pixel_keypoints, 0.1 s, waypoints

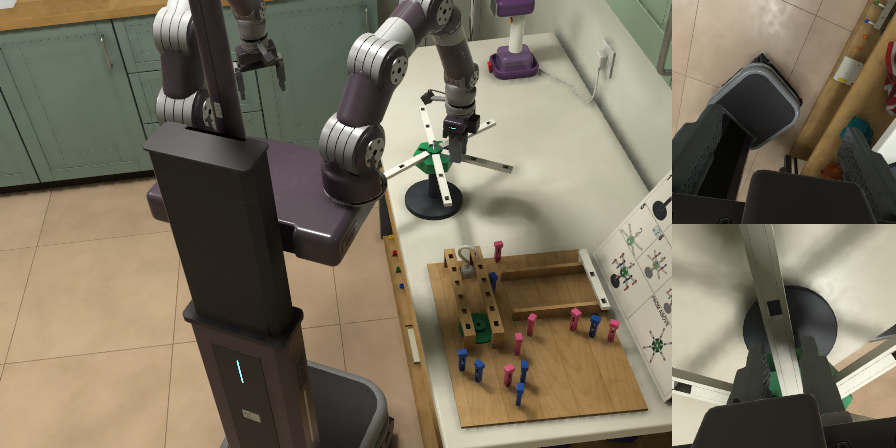R 297 -173 1903, 7 73 68, -44 63 -64, 27. L -189 -345 1994, 7 73 68, 96 -24 16, 94. Base. Camera 1363, -7 -73 -68

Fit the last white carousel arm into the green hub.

R622322492623375493617391493 L419236500447290500404305500 B500500500
